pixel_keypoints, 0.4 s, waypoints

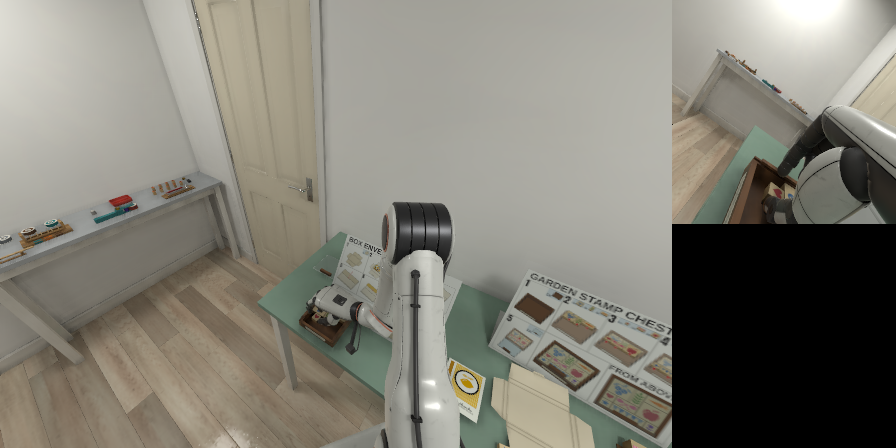R -73 338 911, -39 56 73, -72 -68 13, 16, tips 22 40 177, 22 94 179, 9 62 104, -14 57 93, -30 56 84. Base. Camera 845, 0 -82 -57

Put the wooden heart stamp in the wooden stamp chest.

R487616514478635514471624512t500500500i500500500m500500502r500500500l500499501 B500500500
